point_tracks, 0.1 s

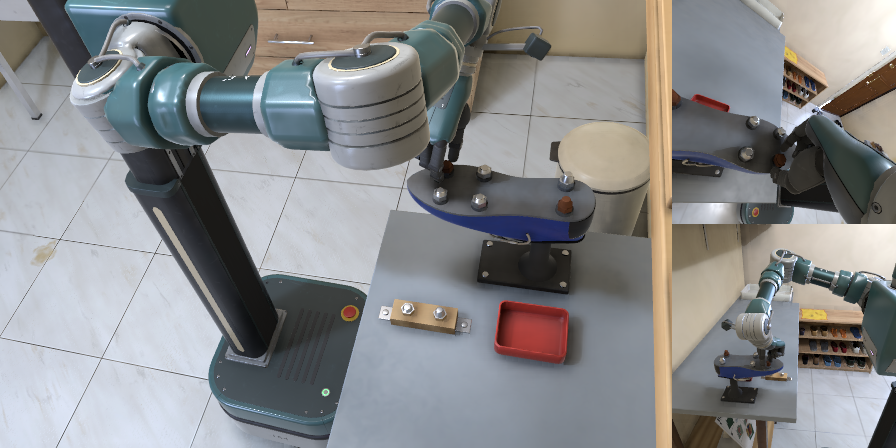R 158 -86 918, 16 61 78, -55 71 -44, 15, tips 15 26 125, 15 68 126, 7 43 74, -10 40 66, -21 39 59. Base. Camera 896, -16 -60 -78
0: (442.4, 100.3, 0.825)
1: (450.7, 155.2, 0.926)
2: (439.1, 171.6, 0.910)
3: (0.015, 0.026, 0.125)
4: (0.015, 0.068, 0.126)
5: (0.007, 0.043, 0.074)
6: (-0.010, 0.040, 0.066)
7: (-0.021, 0.039, 0.059)
base: (0.000, 0.000, 0.000)

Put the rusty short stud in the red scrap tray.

0: (442.8, 100.3, 0.825)
1: (455.3, 158.3, 0.921)
2: (434.7, 168.7, 0.915)
3: (0.016, 0.025, 0.124)
5: (0.007, 0.043, 0.073)
